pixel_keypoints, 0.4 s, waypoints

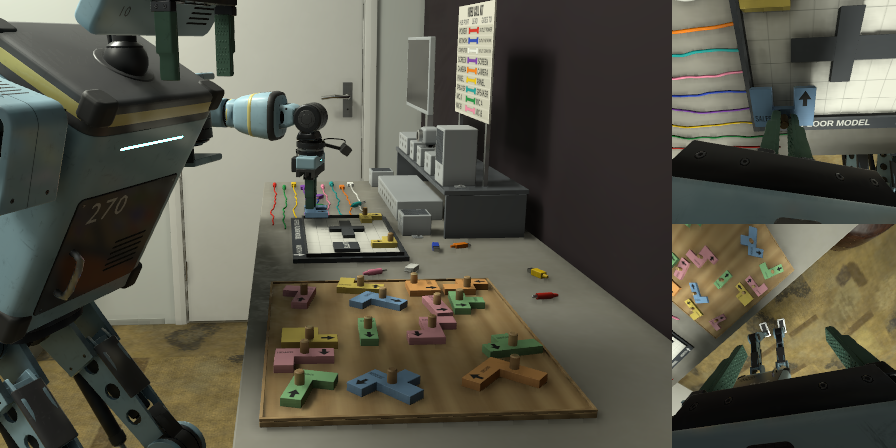R -162 -185 859, 0 97 24, -37 22 -90, 110. L -62 -51 1776, -1 97 25, -19 24 -95, 12. Base. Camera 444, 0 -97 -24

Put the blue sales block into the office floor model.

R359123500 L474406503473479506474476499 B500500500
